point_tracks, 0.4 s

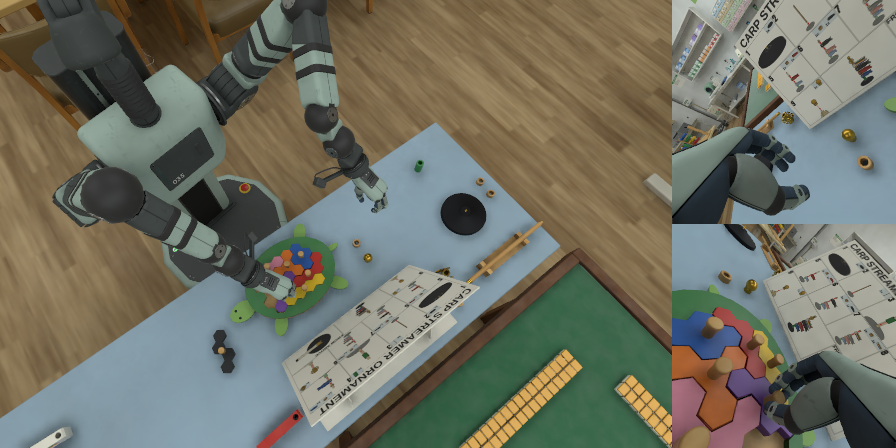R -132 169 1047, 6 39 92, 93 32 -20, 6, tips 13 28 104, 20 47 105, 5 46 104, -8 36 47. L 81 -52 1013, 0 37 93, -84 -51 21, 26, tips 13 -20 105, 20 -59 105, 6 -59 105, -8 -33 55. Base. Camera 1797, 0 -37 -93
0: (274.1, 276.1, 0.936)
1: (278.9, 286.9, 1.049)
2: (288.0, 290.4, 1.044)
3: (0.013, 0.028, 0.104)
4: (0.020, 0.047, 0.105)
5: (0.005, 0.046, 0.104)
6: (-0.008, 0.036, 0.047)
10: (371.5, 179.5, 0.902)
11: (359.7, 197.6, 1.018)
12: (375.7, 206.8, 1.008)
13: (0.013, -0.020, 0.105)
14: (0.020, -0.059, 0.105)
15: (0.006, -0.059, 0.105)
16: (-0.008, -0.033, 0.055)
base: (0.000, 0.000, 0.000)

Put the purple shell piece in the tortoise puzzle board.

0: (274.1, 276.2, 0.938)
1: (277.9, 286.6, 1.051)
2: (289.1, 291.0, 1.045)
3: (0.013, 0.024, 0.104)
4: (0.020, 0.052, 0.105)
5: (0.005, 0.050, 0.105)
6: (-0.008, 0.036, 0.048)
10: (371.4, 179.6, 0.901)
11: (359.7, 197.7, 1.018)
12: (375.6, 206.8, 1.008)
14: (0.020, -0.058, 0.105)
15: (0.006, -0.058, 0.105)
